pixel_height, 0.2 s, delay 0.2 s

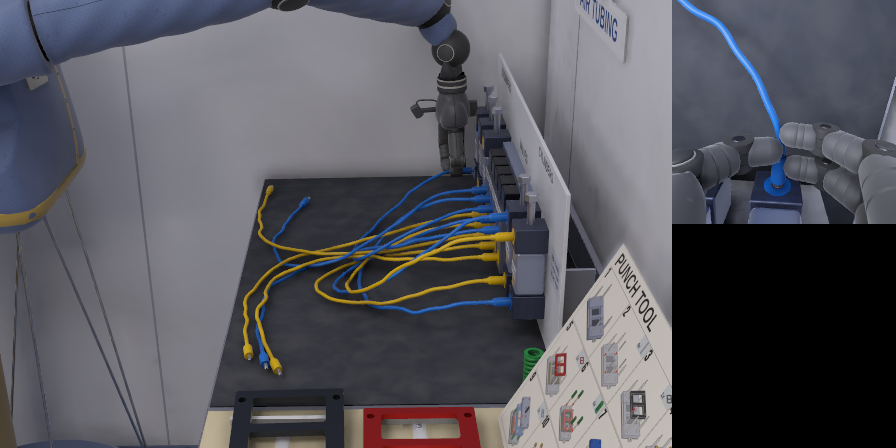R 224 767 2005, 4 100 0, 1 0 100, 0, tips 0 -13 158, 15 6 160, -15 11 159. Base. Camera 821, -1 40 92, 100 3 0

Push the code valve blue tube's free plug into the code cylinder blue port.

R461171054500500500500t500513492i500490494m500490495 B500500500
